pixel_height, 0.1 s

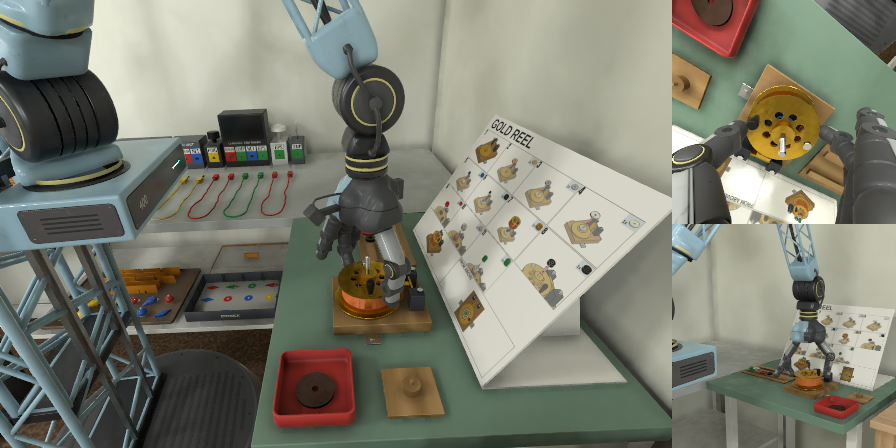R 38 350 474, 1 100 0, -51 1 86, 95, tips 0 -61 176, 30 103 174, 0 57 178, -30 100 174. Camera 420, -2 47 88, 100 4 0

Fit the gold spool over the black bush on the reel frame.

R366269076500500500501t500499500i500501500m500500499r500501499
